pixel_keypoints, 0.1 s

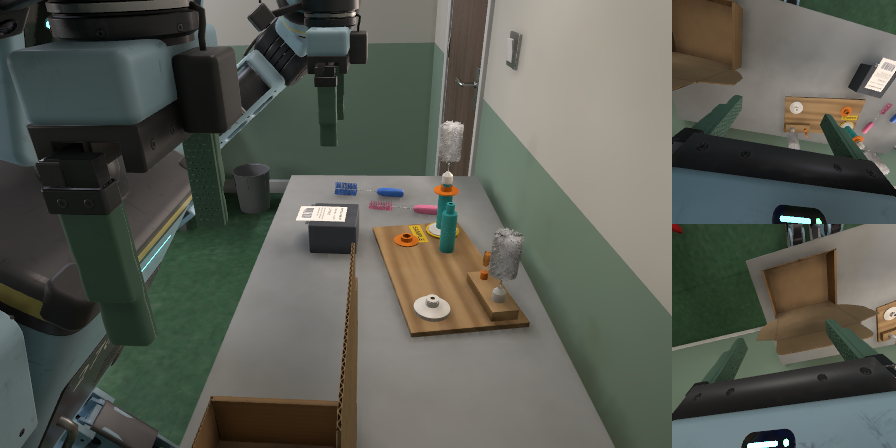R -93 18 277, 3 88 47, 9 -47 88, 110. L -4 -136 631, 2 88 47, 9 -47 88, 110. Base. Camera 576, -2 -88 -47

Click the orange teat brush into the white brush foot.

L501215516507338508498376522 B500500500
